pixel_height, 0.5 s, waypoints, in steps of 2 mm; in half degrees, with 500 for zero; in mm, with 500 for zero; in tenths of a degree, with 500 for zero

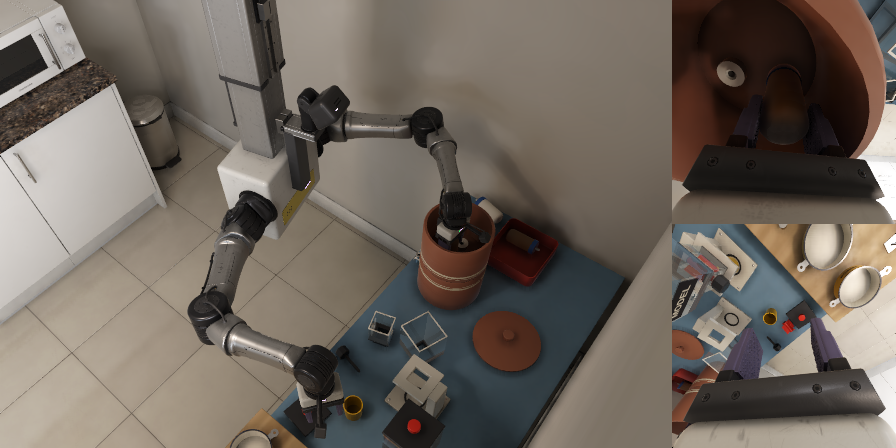R -92 1313 498, 3 99 -14, -97 0 -23, 58. L 280 1444 1061, 0 100 0, -71 0 -71, 48. Base. Camera 2432, -4 78 62, 100 5 0

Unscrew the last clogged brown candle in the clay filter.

R323408559 L449241494500413500490 B500500500
